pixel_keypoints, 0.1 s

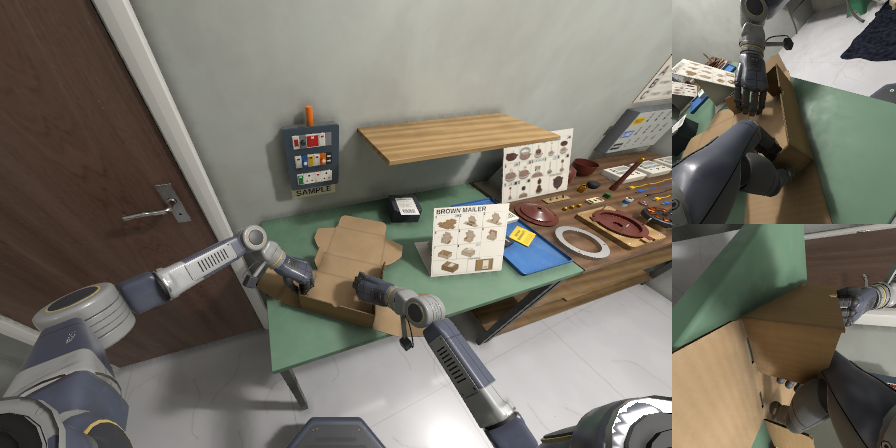R 108 205 731, 9 -1 100, -99 -6 8, 25, tips 15 25 124, 21 65 124, 4 67 125, -12 66 122, -27 69 109. L -110 211 694, 0 76 65, -100 -4 5, 0, tips 16 -41 124, 17 -53 125, 3 -52 124, -13 -49 121, -27 -49 109. Base. Head 0 43. Camera 668, 0 -73 -68

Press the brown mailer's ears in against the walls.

R537606487543593487526590490t500502501i500510502m500500500r500501500l500500500 L459563501461599501467600501t501474487i502517492m501506497r500502499l499499500 B500500500
